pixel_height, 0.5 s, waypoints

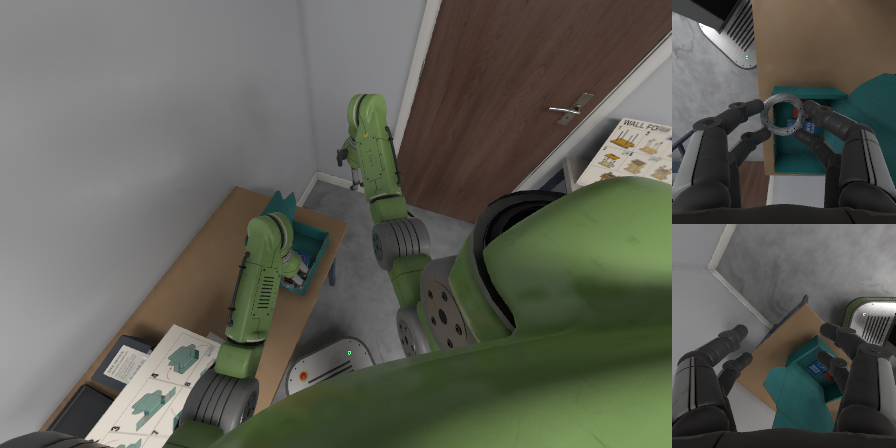R 50 578 554, -9 98 19, 40 21 -89, 80, tips 19 -48 147, 18 48 146, -18 48 146, -18 -48 146. L -137 683 241, 0 100 -1, -93 0 37, 42, tips 19 28 146, 18 -30 147, -18 -23 146, -18 21 146. Base. Camera 863, 0 85 53, 100 0 0

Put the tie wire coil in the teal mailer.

R350173285500500500499t500501500i500499500m500500500r500500500 L297247102501500500485t499488496i501518496m501511497r501489497 B500500500
